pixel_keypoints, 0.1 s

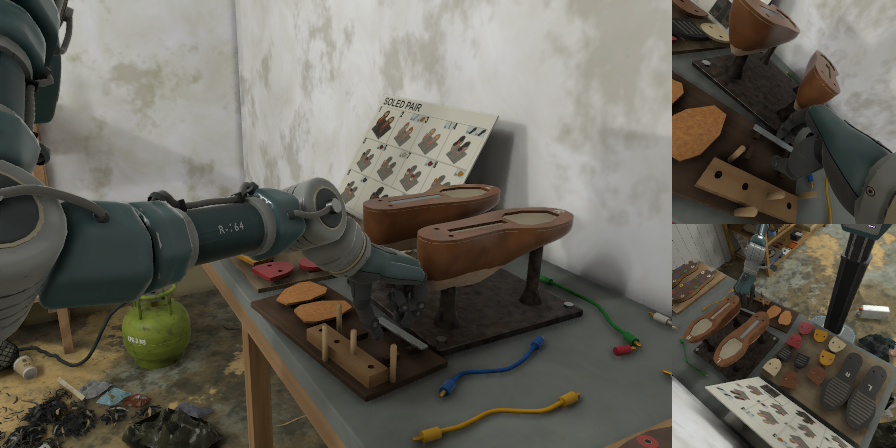R 70 128 748, 15 90 41, 81 -34 47, 28, tips 14 25 125, 23 68 125, 6 68 126, -9 40 66, -21 39 59. Base. Camera 1226, 0 -95 -32

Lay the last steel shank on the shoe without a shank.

R543522502541655503566634501t500500500i500500500m500500500r500500500l500500500 B500500500
